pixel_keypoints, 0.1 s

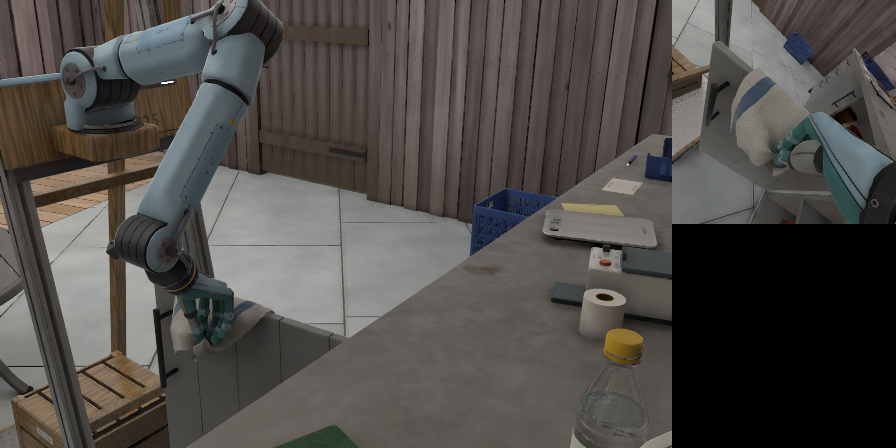R -227 186 1166, 0 94 34, 50 -30 81, 0, tips 15 43 125, 21 53 126, 4 50 127, -13 47 121, -27 49 109. Camera 1430, 0 -94 -34

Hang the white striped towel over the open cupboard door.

R361565500t504531484i498486494m500495495r499507501l499506501
